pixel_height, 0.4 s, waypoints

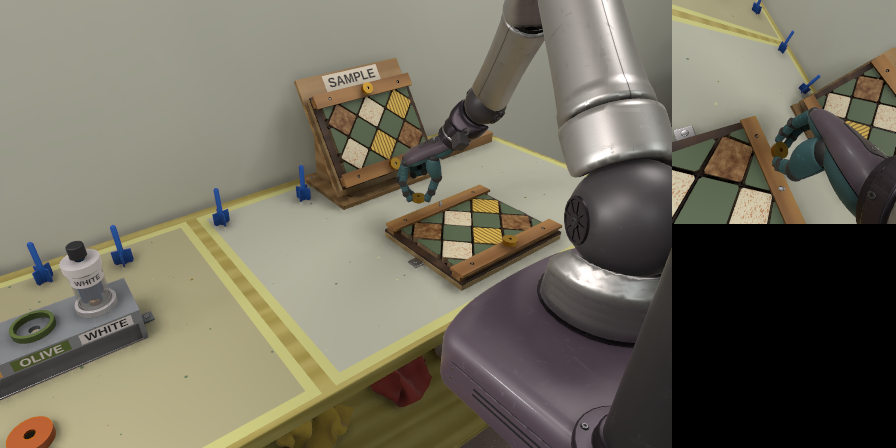R 155 532 946, -1 100 0, -94 -1 35, 20, tips 14 28 124, 24 63 126, 6 63 125, -10 43 56, -22 42 51. Base. Camera 610, -2 53 84, 100 4 0

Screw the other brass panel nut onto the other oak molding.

R441190073500483500485t503516496i498489497m500495498r500500500l500500500 B500500500
